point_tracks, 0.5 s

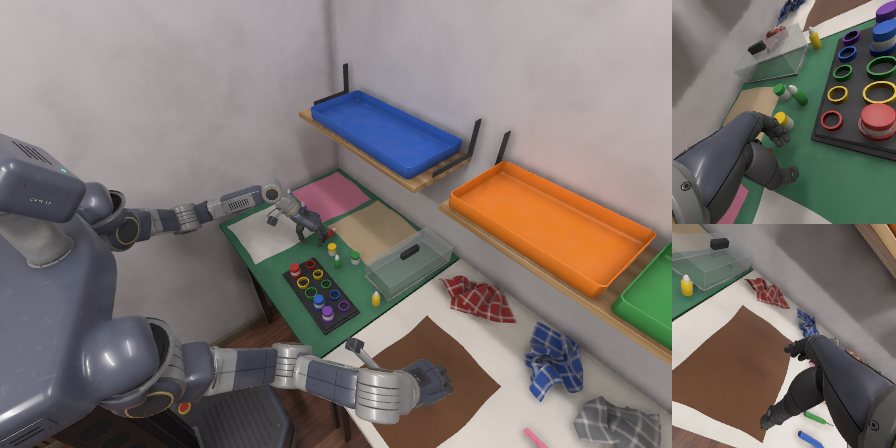R 162 350 708, 6 72 69, 83 -43 37, 96, tips 15 -12 123, 21 106 124, 4 106 125, -13 107 122, -28 104 102. L -86 62 1200, 5 72 69, -98 -9 17, 39, tips 15 -20 125, 24 -73 125, 6 -74 125, -10 -40 66, -21 -39 59. Base. Camera 915, -6 -72 -69
0: (418.9, 366.2, 0.625)
1: (391.1, 408.1, 0.687)
2: (432.3, 374.3, 0.730)
3: (0.015, -0.012, 0.123)
4: (0.021, 0.106, 0.124)
5: (0.004, 0.106, 0.125)
6: (-0.013, 0.107, 0.122)
7: (-0.028, 0.104, 0.102)
10: (307.0, 215.6, 1.117)
11: (302.8, 239.7, 1.206)
12: (318.9, 241.4, 1.195)
13: (0.015, -0.020, 0.125)
14: (0.024, -0.073, 0.125)
15: (0.006, -0.074, 0.125)
16: (-0.010, -0.040, 0.066)
17: (-0.021, -0.039, 0.059)
base: (0.000, 0.000, 0.000)

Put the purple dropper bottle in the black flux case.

0: (419.0, 366.4, 0.625)
1: (391.2, 408.3, 0.687)
2: (432.3, 374.4, 0.730)
10: (306.5, 212.6, 1.108)
11: (301.5, 237.0, 1.197)
12: (319.3, 238.8, 1.185)
13: (0.015, -0.017, 0.125)
14: (0.024, -0.077, 0.125)
15: (0.006, -0.077, 0.125)
17: (-0.021, -0.040, 0.059)
